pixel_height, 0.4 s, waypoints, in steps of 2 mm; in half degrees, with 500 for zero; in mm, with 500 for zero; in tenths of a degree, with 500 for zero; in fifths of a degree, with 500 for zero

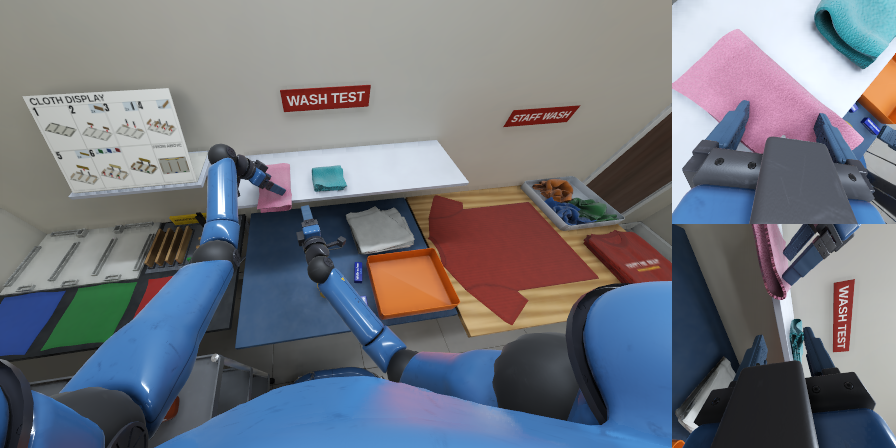R -101 590 498, -27 10 96, -3 -99 10, 54. L -235 577 644, 43 81 39, 66 0 -75, 94. Base. Head -6 52. Camera 1761, 0 79 62, 100 0 0

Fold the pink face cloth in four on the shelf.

R297216581501502501505 L274184590499500500499 B500500500 E500500
